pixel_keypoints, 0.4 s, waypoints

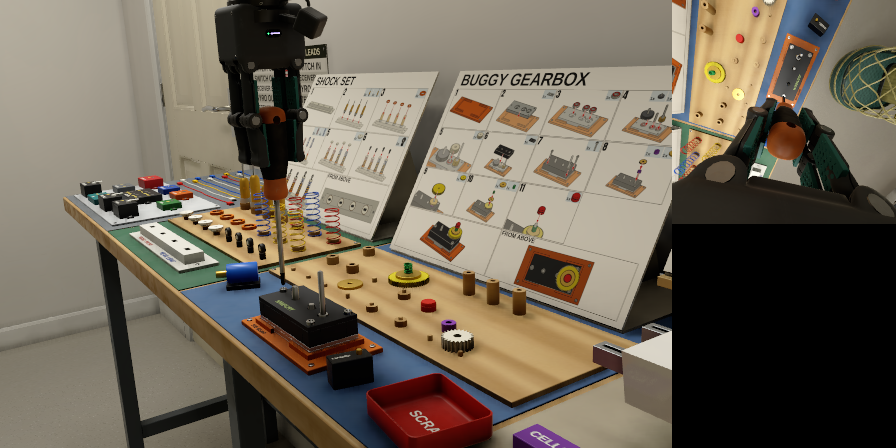R -72 -85 744, 6 97 24, -82 19 -54, 30. Camera 291, -6 -97 -24

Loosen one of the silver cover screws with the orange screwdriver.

R424214501451381476417384526
